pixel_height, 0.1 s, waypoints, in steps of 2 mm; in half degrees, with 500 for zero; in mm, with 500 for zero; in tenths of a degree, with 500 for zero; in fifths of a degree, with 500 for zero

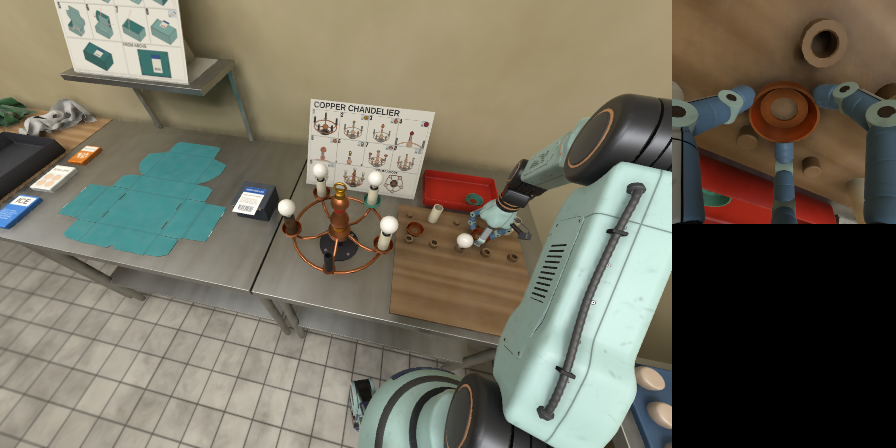R 474 668 441, 0 100 -1, -99 0 13, 52, tips 0 -34 146, 30 17 146, -29 17 146. Base. Head -4 54. Camera 1547, 0 81 59, 100 0 0

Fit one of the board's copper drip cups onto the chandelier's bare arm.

R480234440500500500485t500509497i487493496m514492495 B500500500
